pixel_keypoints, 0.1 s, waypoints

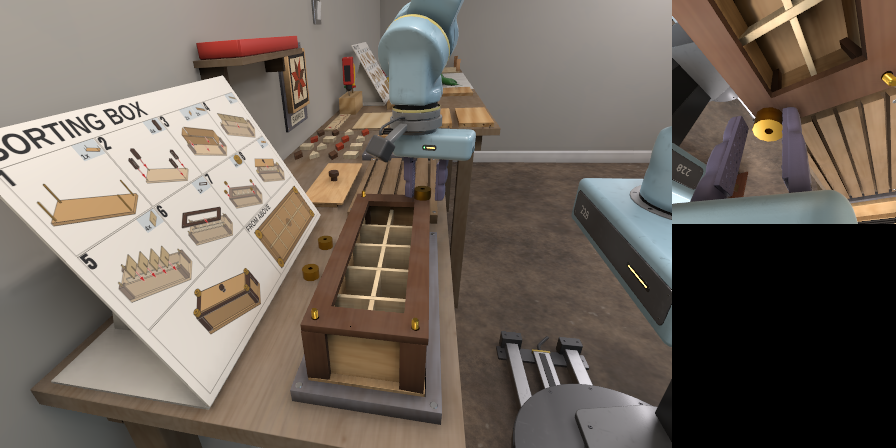R 116 -53 551, 7 89 45, -90 -14 42, 32. Base. Camera 297, -7 -89 -46

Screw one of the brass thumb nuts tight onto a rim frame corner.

R581323489596446509561449472 B500500500
